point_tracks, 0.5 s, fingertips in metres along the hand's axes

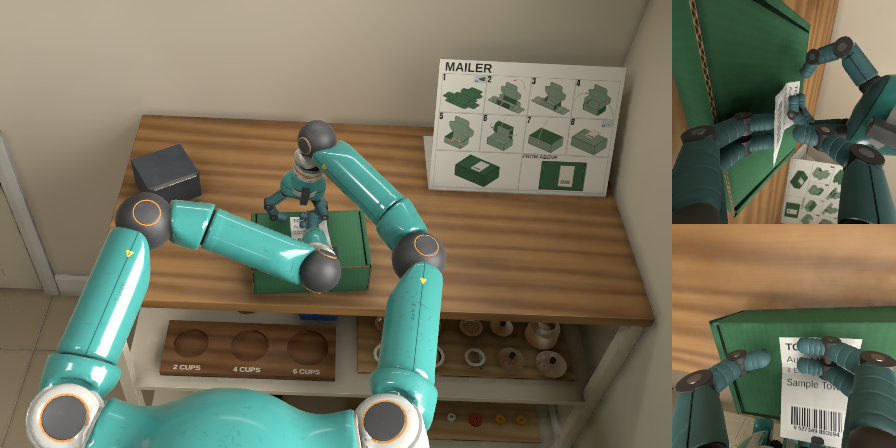R -91 -4 1554, -24 65 72, 97 10 22, 26, tips 0 -22 129, 12 20 130, -12 20 130. L -50 28 1488, -10 -22 97, -1 -97 -22, 16, tips 0 17 130, 12 -15 131, -12 -17 131. Base. Camera 1234, 4 -67 -74
0: (303.3, 181.0, 1.467)
1: (280.7, 219.7, 1.549)
2: (302.1, 222.0, 1.559)
3 thumb: (0.000, -0.022, 0.129)
4 index: (0.012, 0.020, 0.130)
5 middle: (-0.012, 0.020, 0.130)
10: (314.3, 252.8, 1.372)
11: (310.0, 228.3, 1.484)
12: (310.4, 245.9, 1.492)
13 thumb: (0.000, 0.017, 0.130)
14 index: (0.012, -0.015, 0.131)
15 middle: (-0.012, -0.017, 0.131)
base: (0.000, 0.000, 0.000)

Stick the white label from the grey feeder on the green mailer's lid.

0: (303.7, 183.7, 1.474)
1: (279.5, 222.2, 1.554)
2: (303.4, 224.8, 1.566)
3 thumb: (0.000, -0.021, 0.129)
4 index: (0.012, 0.025, 0.134)
5 middle: (-0.012, 0.026, 0.133)
10: (316.4, 278.4, 1.338)
11: (311.8, 251.7, 1.450)
12: (312.2, 269.1, 1.458)
15 middle: (-0.012, -0.015, 0.131)
